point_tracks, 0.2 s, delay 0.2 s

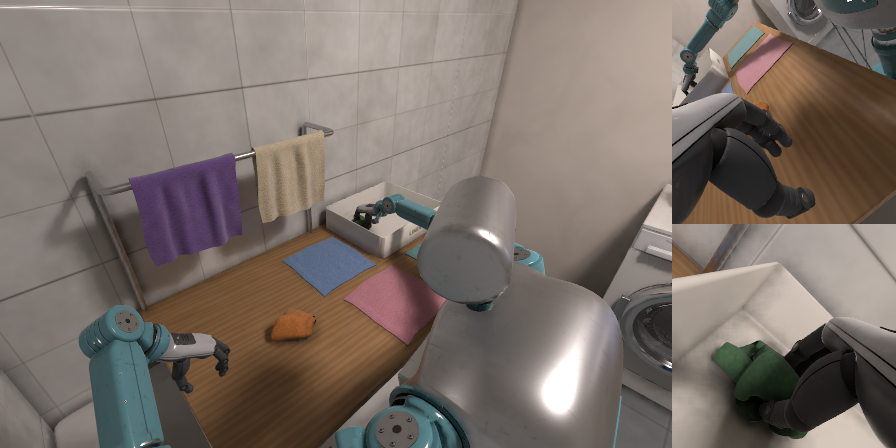R 105 6 1413, -17 72 67, -63 -61 49, 22, tips 15 26 125, 21 63 126, 4 63 126. L -269 316 684, 1 86 51, -78 32 -53, 50, tips 15 -14 124, 21 -79 126, 4 -79 125. Base. Camera 762, -1 -86 -51
0: (366.5, 203.0, 1.332)
1: (363.2, 227.4, 1.403)
2: (356.6, 221.5, 1.423)
3: (0.015, 0.026, 0.125)
4: (0.021, 0.063, 0.126)
5: (0.004, 0.063, 0.126)
10: (190.6, 336.5, 0.623)
11: (186.7, 386.7, 0.665)
12: (220.6, 367.3, 0.703)
13: (0.015, -0.014, 0.124)
14: (0.021, -0.079, 0.126)
15: (0.004, -0.079, 0.125)
base: (0.000, 0.000, 0.000)

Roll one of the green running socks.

0: (366.8, 203.3, 1.334)
1: (362.0, 226.4, 1.409)
2: (358.4, 223.2, 1.420)
3: (0.016, 0.036, 0.123)
4: (0.020, 0.055, 0.124)
5: (0.004, 0.058, 0.125)
10: (190.6, 336.4, 0.623)
11: (186.6, 386.6, 0.665)
12: (220.6, 367.1, 0.703)
14: (0.021, -0.080, 0.125)
